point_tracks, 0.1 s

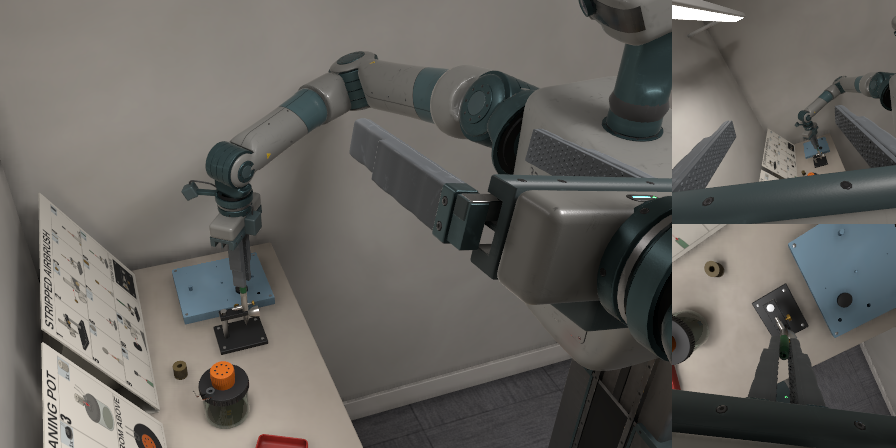R -186 106 1423, 0 81 58, 32 -55 77, 12. L 83 -51 473, -39 -40 83, 91 -1 42, 128. Base. Camera 1078, 0 -81 -59
0: (236.2, 227.2, 1.353)
1: (237.6, 281.3, 1.410)
2: (244.4, 271.5, 1.435)
10: (583.2, 218.0, 0.373)
11: (548.8, 149.5, 0.504)
12: (359.9, 141.5, 0.442)
base: (0.000, 0.000, 0.000)

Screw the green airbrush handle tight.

0: (236.3, 227.1, 1.353)
1: (236.5, 278.0, 1.418)
2: (245.4, 274.3, 1.427)
10: (583.4, 218.2, 0.373)
11: (549.0, 149.4, 0.504)
12: (360.2, 141.6, 0.442)
